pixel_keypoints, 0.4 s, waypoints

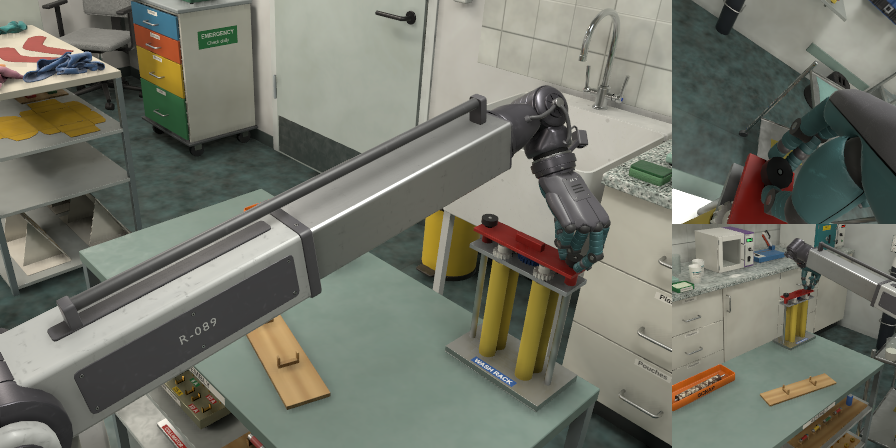R 368 53 1037, -1 87 50, 48 44 -76, 20, tips 14 29 122, 24 64 123, 6 63 122, -8 28 64, -17 31 56. Base. Camera 818, 2 -87 -49

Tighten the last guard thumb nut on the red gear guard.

R753445499731543494743555505t505515495i498492498m500495498r500500498l500500501 B500500500
